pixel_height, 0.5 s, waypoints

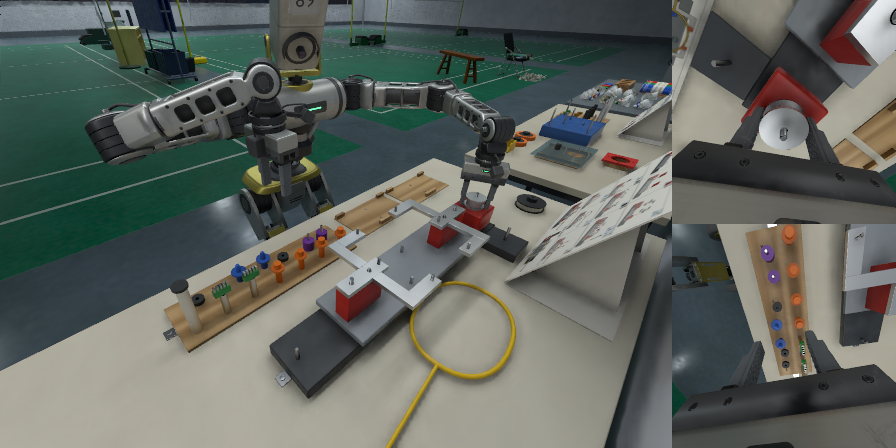R -126 315 580, 0 100 0, 73 0 -69, 58. L 403 456 747, 0 100 0, -92 0 38, 56. Base. Camera 559, 1 58 81, 100 -1 0

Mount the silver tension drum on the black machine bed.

R275183244 L474201104500500500524 B500500500
